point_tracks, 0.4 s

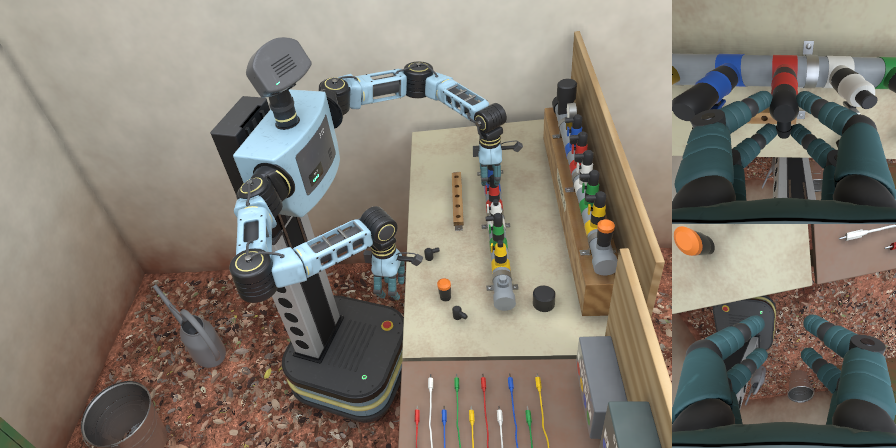R 142 160 1525, 20 71 67, -29 70 -65, 35, tips 18 -25 131, 19 26 131, -19 25 131, -19 -25 131. L 468 -139 1824, 17 71 68, -11 70 -71, 20, tips 19 18 129, 19 -18 131, -19 -14 131, -19 14 131. Base. Camera 1380, -20 -72 -67
0: (384.0, 253.8, 1.445)
1: (393.2, 277.7, 1.543)
2: (388.3, 294.2, 1.507)
3: (0.018, -0.025, 0.131)
4: (0.019, 0.026, 0.131)
5: (-0.019, 0.025, 0.131)
6: (-0.019, -0.025, 0.131)
10: (489.0, 145.8, 1.743)
11: (489.3, 181.7, 1.810)
12: (488.3, 173.2, 1.838)
13: (0.019, 0.018, 0.129)
14: (0.019, -0.018, 0.131)
15: (-0.019, -0.014, 0.131)
16: (-0.019, 0.014, 0.131)
base: (0.000, 0.000, 0.000)

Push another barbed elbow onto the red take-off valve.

0: (384.0, 253.8, 1.445)
1: (393.3, 277.8, 1.543)
2: (388.3, 294.2, 1.507)
3: (0.018, -0.026, 0.131)
10: (488.9, 142.8, 1.736)
11: (489.2, 180.6, 1.798)
12: (487.9, 168.9, 1.837)
13: (0.019, 0.025, 0.130)
14: (0.019, -0.025, 0.130)
15: (-0.019, -0.025, 0.131)
16: (-0.019, 0.026, 0.131)
